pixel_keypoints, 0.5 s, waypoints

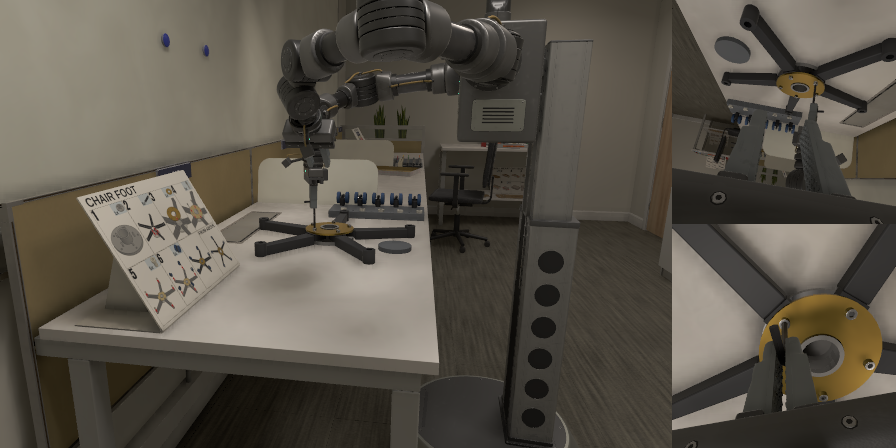R -73 -64 1533, -1 97 24, -20 -23 95, 5. L -41 -149 1137, 17 52 83, -97 -5 23, 30. Base. Camera 429, 0 -97 -24

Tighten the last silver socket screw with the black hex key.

R478414503475470509479469499 L471353501 B500500500
